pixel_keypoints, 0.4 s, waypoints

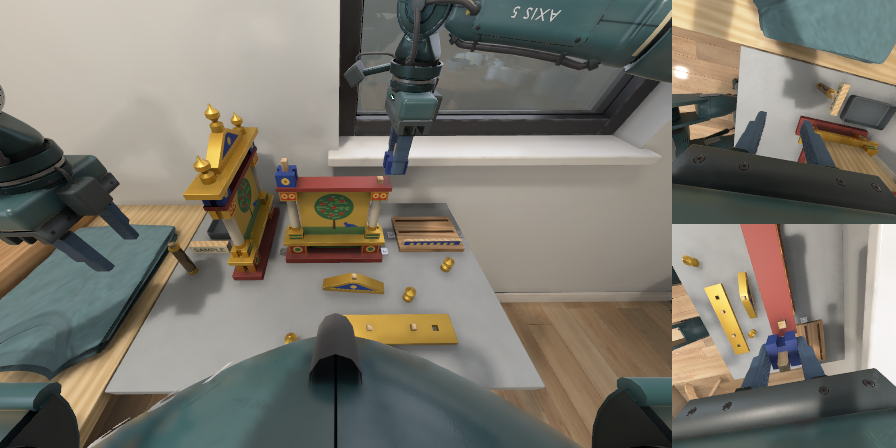R 109 -116 414, 0 70 72, -1 -72 70, 35. L -328 34 332, 0 70 71, -1 -71 70, 48. Base. Head 0 46. Camera 492, 0 -70 -72

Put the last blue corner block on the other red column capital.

R573297507559416514554397497 L204430502293509496263559505 B500500500
